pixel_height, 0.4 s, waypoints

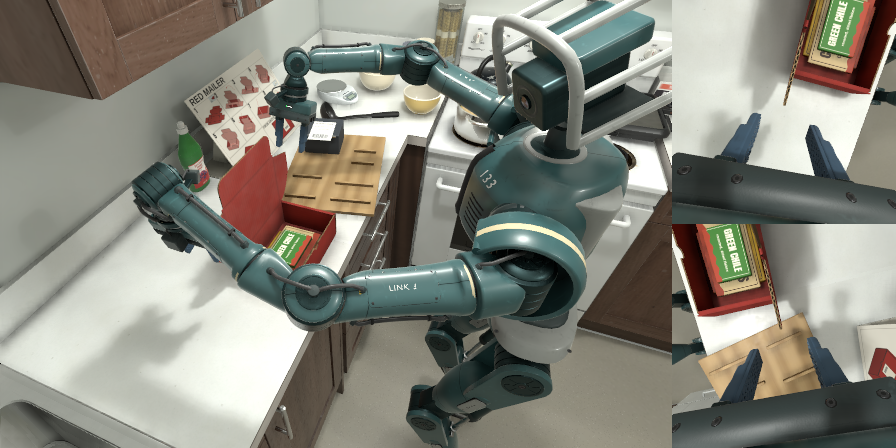R -137 583 929, -15 97 -20, -93 -7 37, 55. L -284 589 554, 2 97 24, 94 6 -34, 55. Base. Camera 788, -2 69 73, 100 3 0

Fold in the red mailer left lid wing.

R287149199500501501485 L205244195500503500485 B500500500
